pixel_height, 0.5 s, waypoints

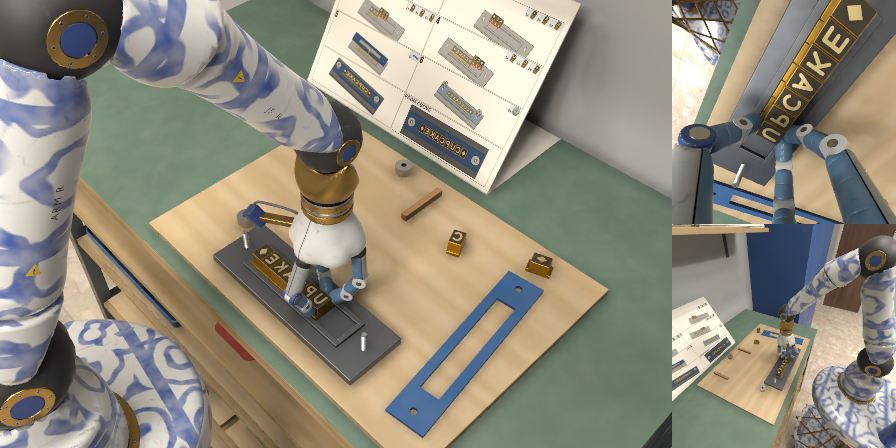R -29 729 579, -3 100 -2, 71 4 71, 18, tips 0 -33 146, 5 5 146, -8 5 146. Base. Camera 778, -2 72 69, 100 2 0

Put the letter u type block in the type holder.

R326291049500500500525t500482499i508504500m493504500 B500500500
